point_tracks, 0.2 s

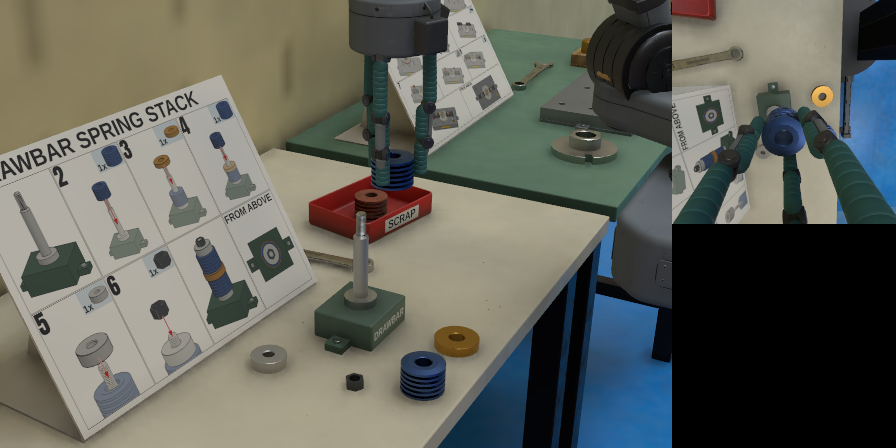R 66 -70 1174, 1 91 41, 99 -6 10, 49. Camera 631, 0 -91 -41
0: (392.9, 61.8, 1.125)
1: (362.5, 164.1, 1.171)
2: (420.6, 161.1, 1.178)

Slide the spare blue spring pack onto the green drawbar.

0: (366.9, 72.5, 1.115)
1: (339.8, 174.8, 1.161)
2: (390.7, 172.7, 1.167)
